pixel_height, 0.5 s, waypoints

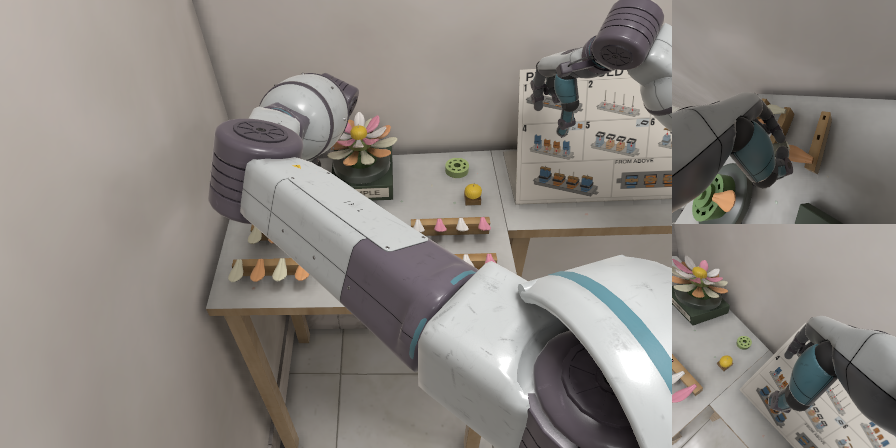R 357 679 902, 0 100 0, -25 0 97, 46, tips 22 12 153, 22 103 155, 8 54 93. L -178 849 911, -1 99 10, 76 -6 64, 0, tips 24 -43 133, 27 -72 135, 9 -55 79. Base. Camera 928, -8 72 69, 99 11 0

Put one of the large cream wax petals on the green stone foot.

R550114249500500500499t500500500i500500500m500500500 L320198096505407500501t501494498i501504497m500499500 B500500500
